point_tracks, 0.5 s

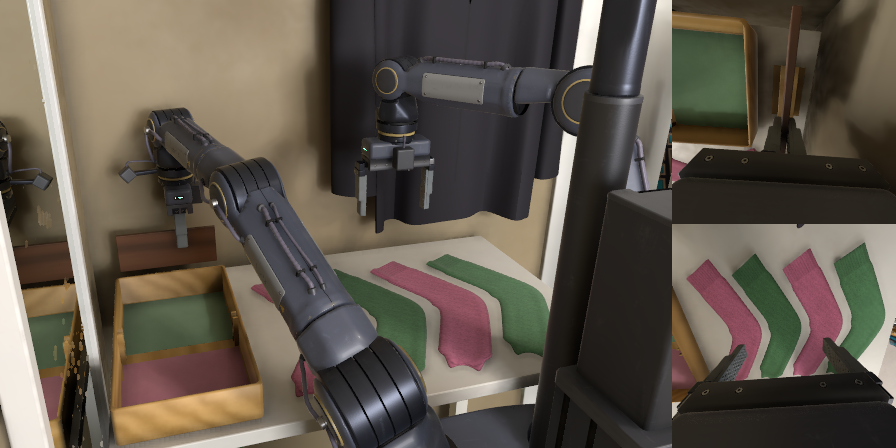R 103 -35 1093, 0 93 38, 95 -11 28, 110. L -303 31 1198, -1 93 38, -29 -36 88, 7. Base. Camera 580, 1 -93 -38
0: (395.1, 138.0, 1.048)
1: (358.1, 207.2, 1.075)
2: (425.5, 200.1, 1.111)
10: (175.3, 180.4, 1.153)
11: (180.3, 236.0, 1.210)
12: (181.3, 241.4, 1.186)
base: (0.000, 0.000, 0.000)

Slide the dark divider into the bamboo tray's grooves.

0: (395.2, 137.9, 1.048)
1: (358.2, 207.2, 1.075)
2: (425.6, 200.0, 1.111)
10: (176.9, 169.2, 1.055)
11: (182.3, 231.0, 1.109)
12: (183.1, 235.2, 1.091)
